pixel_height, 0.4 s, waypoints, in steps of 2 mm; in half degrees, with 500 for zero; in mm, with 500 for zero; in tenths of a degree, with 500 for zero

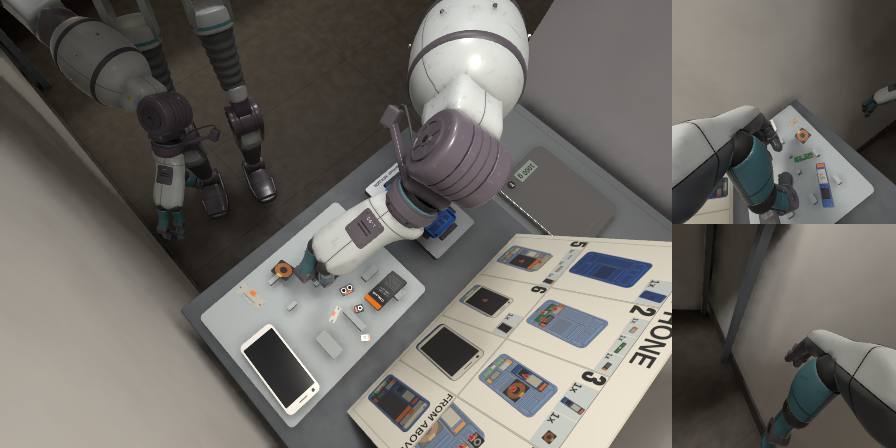R -323 909 402, 1 100 0, -22 0 -98, 119, tips 21 -14 152, 30 130 154, 6 130 154. L 35 572 174, -2 100 2, 81 0 58, 24, tips 24 -26 133, 25 -87 135, 9 -54 92. Base. Camera 1482, 5 93 38, 100 -5 0

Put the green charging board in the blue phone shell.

R187208286500500500500t500500500i500500500m500500500 L318265440502516501485t500488500i501511500m500500500 B500500500
